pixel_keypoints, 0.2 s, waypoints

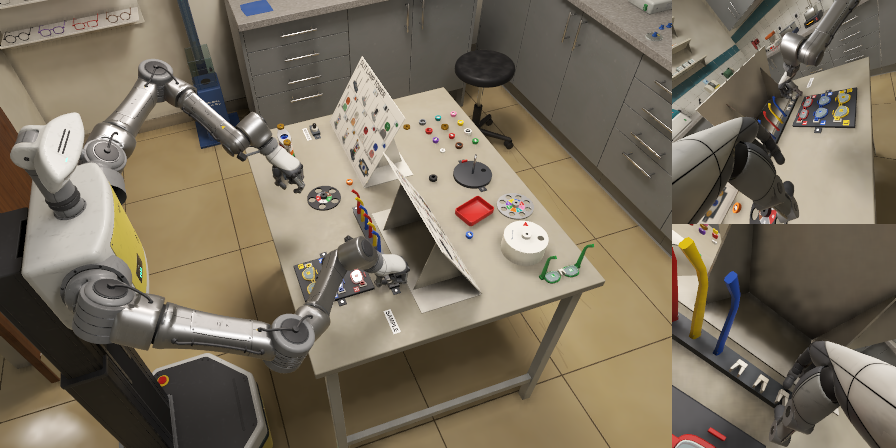R 167 173 1562, 7 67 74, 95 -27 15, 14, tips 16 29 122, 18 72 123, 7 46 80, -11 43 71. L -146 -109 1656, 7 67 74, -89 -29 34, 15, tips 16 -29 122, 18 -72 123, 7 -47 80, -11 -44 71. Base. Camera 1298, -7 -67 -74

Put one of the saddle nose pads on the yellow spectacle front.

R554548501547587501560582502t500500500i499500501m500500500r500500500 L449406500448446501459451499t500500500i500501500m500500500r500500500 B500500500
